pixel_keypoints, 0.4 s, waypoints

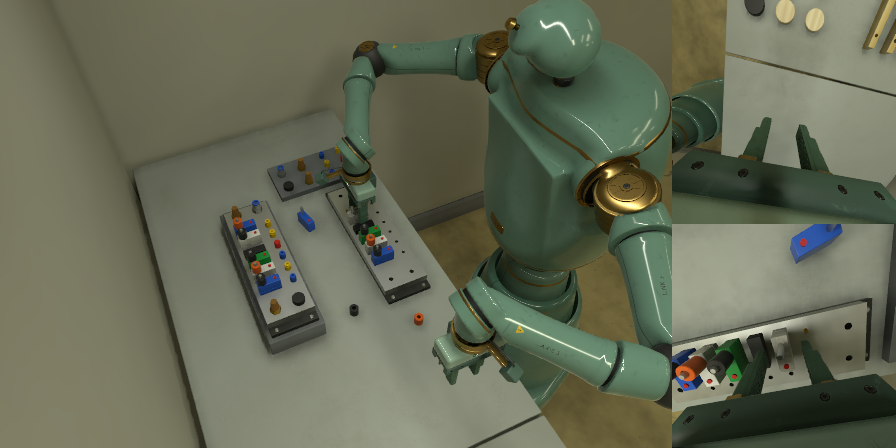R 55 -33 1430, 5 66 75, -39 -68 62, 47. L 224 262 1001, 5 66 75, -92 33 -22, 36. Camera 1920, -5 -66 -75

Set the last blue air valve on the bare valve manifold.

R517410479526480475510446485 L633667500
